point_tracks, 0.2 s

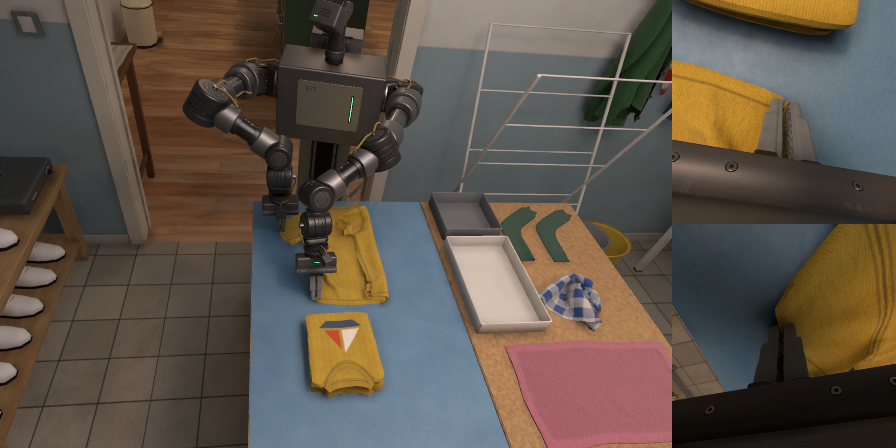R -178 11 1500, -7 72 69, 99 -3 13, 3. L -57 201 1316, -1 96 27, -99 3 -15, 5. Base. Camera 1889, 11 -72 -68
0: (279.3, 198.2, 1.418)
1: (276.4, 226.6, 1.499)
2: (283.5, 226.3, 1.502)
10: (314.8, 253.8, 1.283)
11: (310.3, 294.0, 1.314)
12: (319.2, 293.6, 1.318)
base: (0.000, 0.000, 0.000)

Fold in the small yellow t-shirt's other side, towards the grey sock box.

0: (279.3, 198.6, 1.418)
1: (276.8, 226.9, 1.500)
2: (283.1, 226.6, 1.502)
10: (314.5, 254.3, 1.285)
11: (309.6, 294.4, 1.316)
12: (319.2, 293.9, 1.320)
